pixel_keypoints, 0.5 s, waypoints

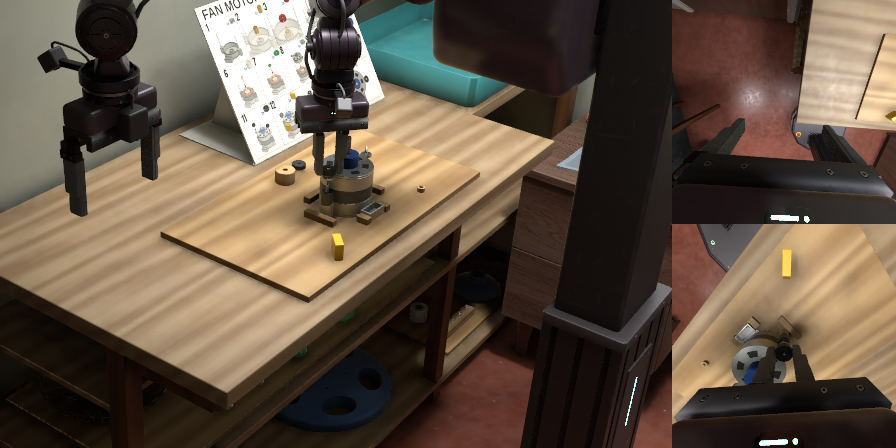R -12 -96 1845, -5 86 50, -96 9 -26, 23. L -268 -46 1361, -5 86 50, 57 -38 72, 110. Base. Camera 953, 6 -86 -50

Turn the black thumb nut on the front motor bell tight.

R496311500495415494487409507 L275307500 B500500500
